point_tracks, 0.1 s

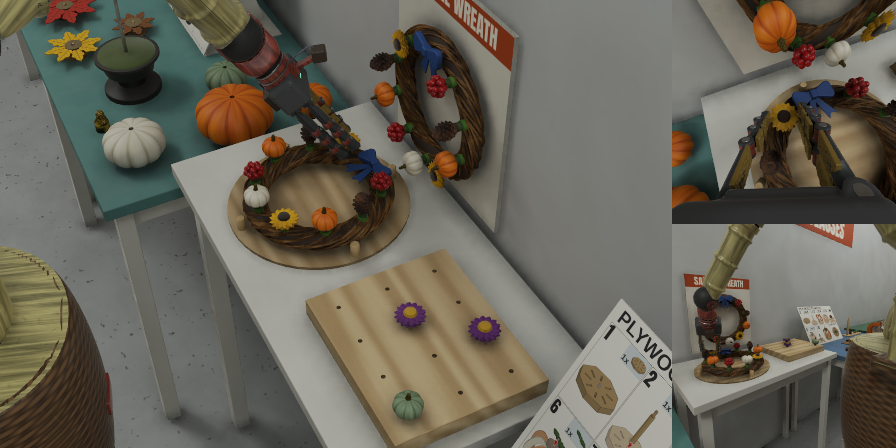R 11 -158 1770, 61 53 59, 11 68 -72, 45. Base. Camera 1151, -3 -72 -69
0: (298.5, 93.8, 1.699)
1: (339.0, 123.4, 1.793)
2: (343.0, 145.8, 1.746)
base: (0.000, 0.000, 0.000)

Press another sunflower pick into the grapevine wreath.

0: (298.3, 94.5, 1.701)
1: (338.3, 122.5, 1.799)
2: (343.0, 148.8, 1.743)
